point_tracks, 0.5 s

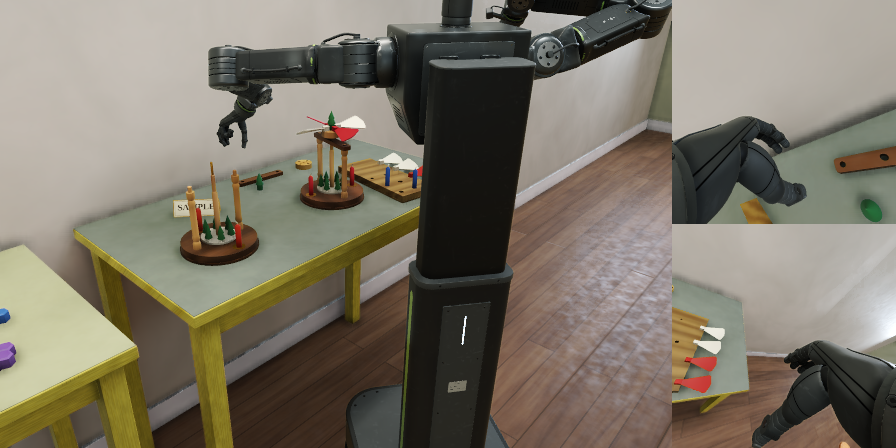R 453 -466 1557, 0 90 44, -6 -43 90, 81, tips 13 -10 103, 18 89 104, 3 90 105, -11 90 102, -24 88 86. L -311 -248 1695, 0 90 43, 92 17 -36, 49, tips 12 -9 105, 20 -70 105, 5 -71 105, -9 -34 55, -18 -33 50. Base. Camera 1521, 0 -90 -44
0: (500.5, 12.9, 1.505)
1: (501.0, 61.1, 1.512)
2: (489.4, 55.2, 1.602)
3: (0.013, -0.010, 0.103)
4: (0.018, 0.089, 0.104)
5: (0.003, 0.090, 0.105)
6: (-0.011, 0.090, 0.102)
7: (-0.024, 0.088, 0.086)
10: (230.6, 103.7, 1.643)
11: (243.6, 143.8, 1.683)
12: (224.3, 141.1, 1.707)
13: (0.012, -0.009, 0.105)
14: (0.020, -0.070, 0.105)
15: (0.005, -0.071, 0.105)
16: (-0.009, -0.034, 0.055)
17: (-0.018, -0.033, 0.050)
base: (0.000, 0.000, 0.000)

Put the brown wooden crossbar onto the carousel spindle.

0: (500.6, 12.9, 1.505)
1: (501.0, 61.2, 1.512)
2: (489.4, 55.3, 1.602)
10: (253.9, 118.5, 1.749)
11: (262.5, 156.8, 1.780)
12: (250.4, 152.3, 1.822)
13: (0.013, -0.010, 0.105)
14: (0.020, -0.069, 0.105)
15: (0.005, -0.068, 0.105)
16: (-0.008, -0.034, 0.056)
